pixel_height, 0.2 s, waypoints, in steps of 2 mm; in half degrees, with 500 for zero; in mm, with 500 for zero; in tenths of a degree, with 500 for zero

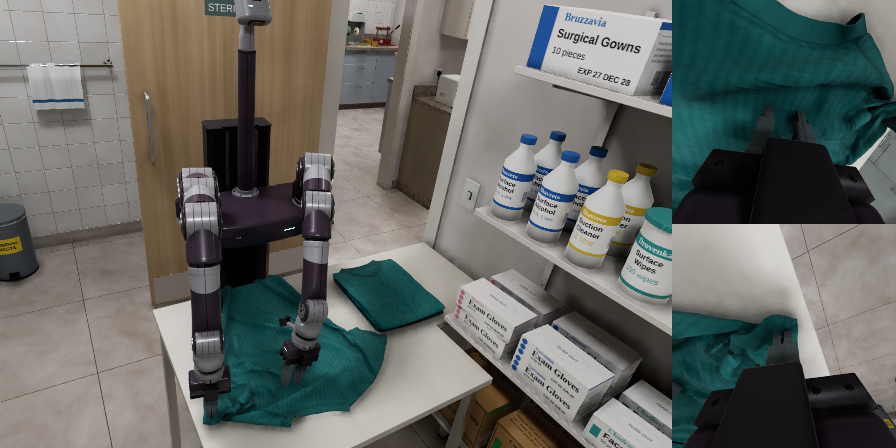R -211 998 786, 1 100 -3, -95 0 -30, 2. L -19 995 899, -18 97 -16, -84 -24 -48, 30. Base. Camera 1815, 5 48 87, 99 -10 0

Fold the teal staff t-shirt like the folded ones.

R209409409500500500498 L290379409500500500500 B501500500
